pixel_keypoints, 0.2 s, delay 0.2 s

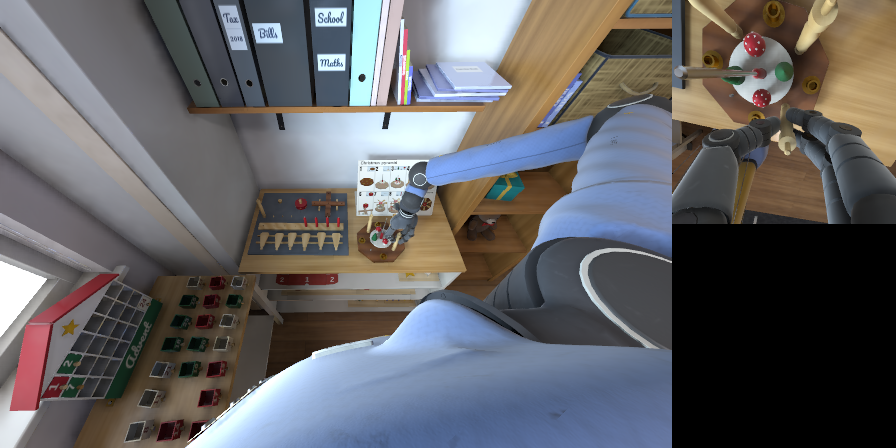R 278 66 1019, 1 60 80, 98 -16 11, 5, tips 0 -15 177, 15 12 178, -15 13 179. Base. Head -23 53. Camera 980, 0 -60 -80

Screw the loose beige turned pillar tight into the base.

R566497500558519504561520498t500521491i500486494m500483493 B500500500 E501500
